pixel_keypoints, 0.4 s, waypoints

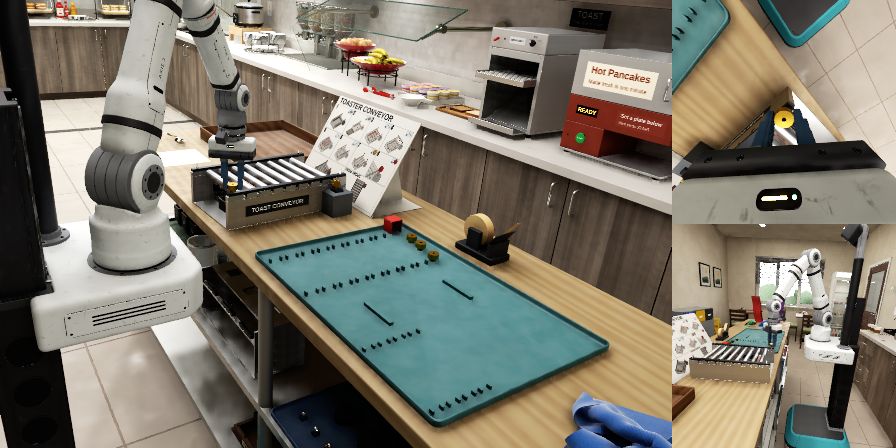R -264 -102 1481, -6 92 39, -100 -7 1, 26. Base. Camera 635, 6 -92 -39

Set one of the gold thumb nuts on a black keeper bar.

R396372501409441501385438502 B500500500
